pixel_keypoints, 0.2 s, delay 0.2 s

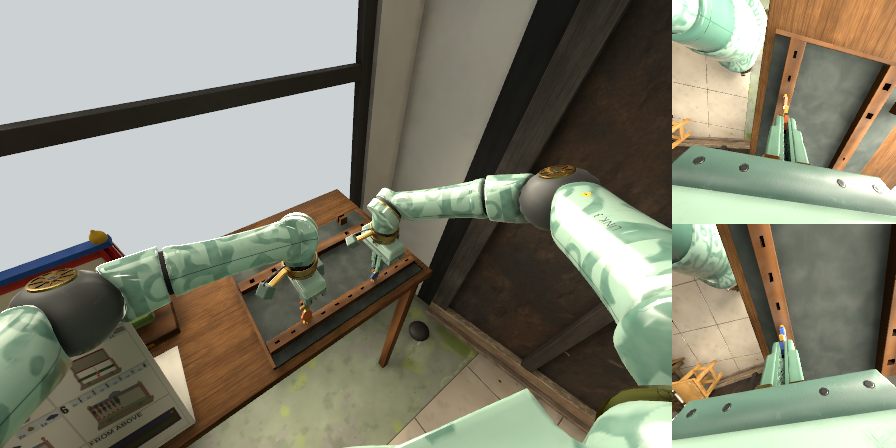R 115 115 722, 0 72 69, -57 -57 59, 4. L -69 172 600, 0 72 69, -57 -57 59, 4. Base. Camera 684, 0 -72 -69

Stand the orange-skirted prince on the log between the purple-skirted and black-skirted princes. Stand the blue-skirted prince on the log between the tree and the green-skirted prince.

R550501451545552460541546454 L463535431466584438470592443 B500500500
